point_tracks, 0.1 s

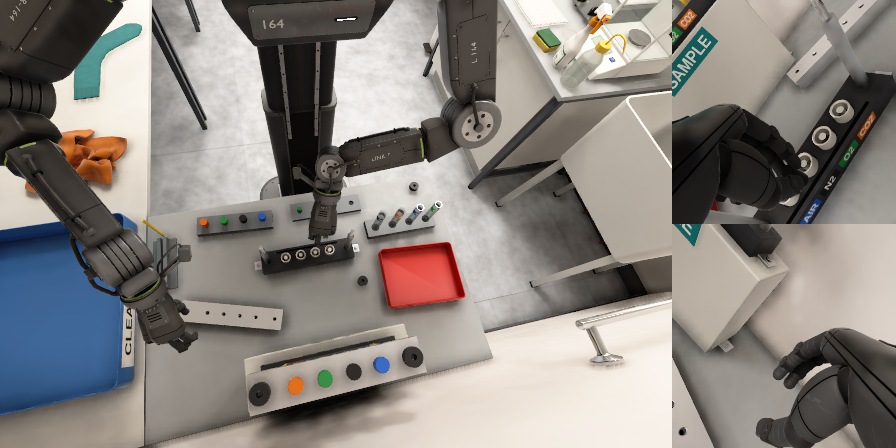R -290 195 586, -7 36 93, 36 88 -32, 36, tips 12 15 104, 20 64 106, 6 64 105, -8 34 55, -18 33 50. L -50 23 780, -8 39 92, 14 -91 40, 4, tips 13 -31 104, 20 -48 105, 5 -49 105, -8 -34 48, -18 -35 43. Base. Camera 829, 8 -36 -93
0: (156.8, 318.7, 0.475)
1: (183.4, 309.0, 0.595)
2: (189.3, 337.3, 0.577)
3: (0.012, 0.015, 0.104)
4: (0.020, 0.064, 0.106)
5: (0.006, 0.064, 0.105)
6: (-0.008, 0.034, 0.055)
7: (-0.018, 0.033, 0.050)
10: (316.6, 212.5, 0.670)
11: (316.5, 227.7, 0.785)
12: (314.9, 236.4, 0.775)
13: (0.013, -0.031, 0.104)
14: (0.020, -0.048, 0.105)
15: (0.005, -0.049, 0.105)
16: (-0.008, -0.034, 0.048)
17: (-0.018, -0.035, 0.043)
base: (0.000, 0.000, 0.000)

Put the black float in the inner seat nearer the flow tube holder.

0: (156.5, 318.6, 0.475)
1: (183.2, 308.9, 0.595)
2: (189.1, 337.2, 0.577)
5: (0.006, 0.063, 0.105)
7: (-0.018, 0.033, 0.049)
10: (315.3, 228.1, 0.669)
11: (315.0, 242.1, 0.783)
12: (313.6, 249.3, 0.775)
13: (0.014, -0.042, 0.100)
14: (0.019, -0.043, 0.103)
15: (0.005, -0.042, 0.102)
16: (-0.009, -0.035, 0.047)
17: (-0.018, -0.034, 0.044)
